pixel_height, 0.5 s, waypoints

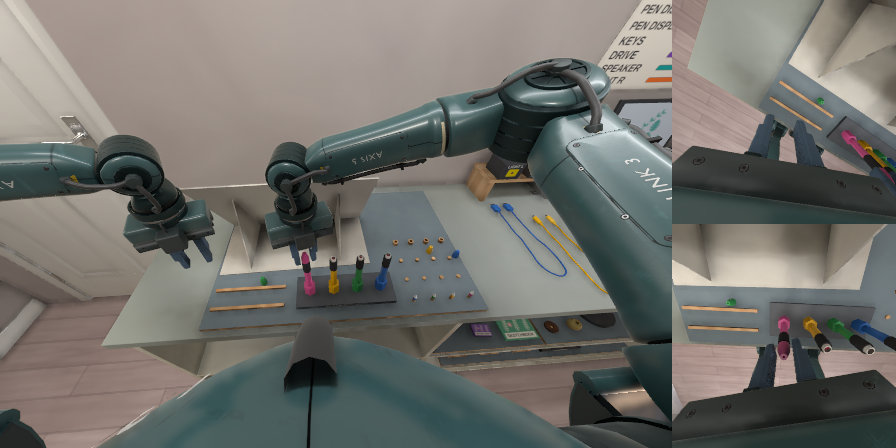R -65 384 282, 0 100 0, 94 0 34, 23. L -274 362 261, -5 100 2, 91 4 40, 29. Base. Head -4 46. Camera 555, 0 71 70, 100 0 0

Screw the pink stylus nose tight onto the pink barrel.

R304255170500423500494 L196257193 B500500500 E501500
